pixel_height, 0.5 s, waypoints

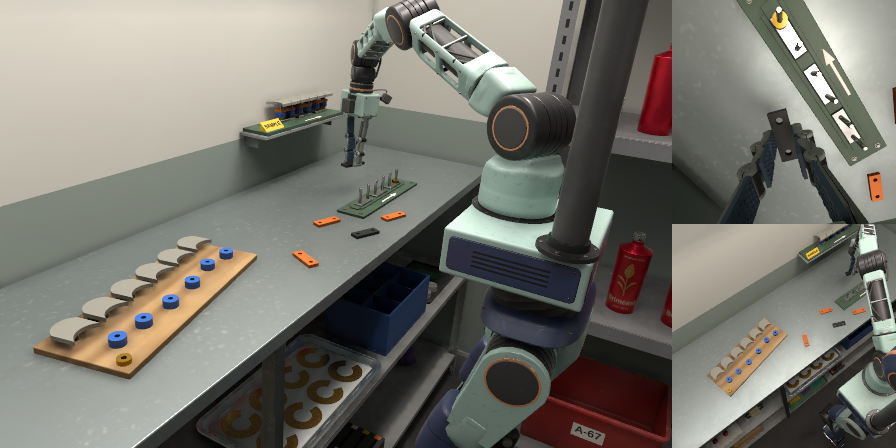R 73 428 1529, -4 100 -2, 63 1 -77, 23. Base. Camera 531, 2 38 92, 100 -6 0

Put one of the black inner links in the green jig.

R386160095499460500489 B500500500
